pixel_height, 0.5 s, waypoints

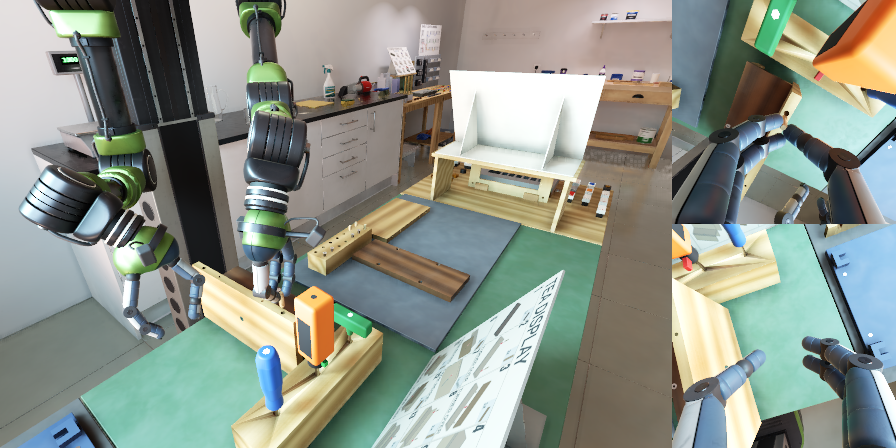R -261 389 427, 31 90 -32, -78 5 -62, 39, tips 0 -29 145, 12 28 146, -12 28 146. L -99 354 451, 2 100 9, -27 9 -96, 0, tips 0 8 144, 12 -10 146, -12 -5 145. Base. Camera 534, -1 46 89, 100 1 0

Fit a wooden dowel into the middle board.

R174318144500500500501t500500500i500500500m500500500 L277296169494500498500t500497499i500506498m500500500 B500500500
